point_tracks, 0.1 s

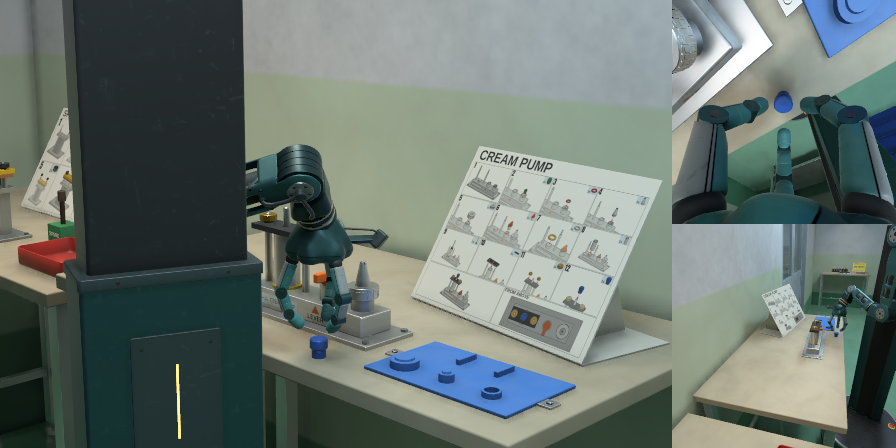R -25 141 1596, 0 98 22, -37 20 -91, 44, tips 0 -30 153, 26 15 152, -26 15 153. Base. Camera 1397, 0 -98 -22
0: (318.0, 239.4, 1.570)
1: (326.1, 311.2, 1.625)
2: (309.7, 323.2, 1.568)
3: (0.000, -0.030, 0.153)
4: (0.026, 0.015, 0.152)
5: (-0.026, 0.015, 0.153)
base: (0.000, 0.000, 0.000)

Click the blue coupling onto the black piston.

0: (318.1, 244.0, 1.572)
1: (326.1, 315.7, 1.627)
2: (309.8, 327.8, 1.569)
4: (0.027, 0.015, 0.152)
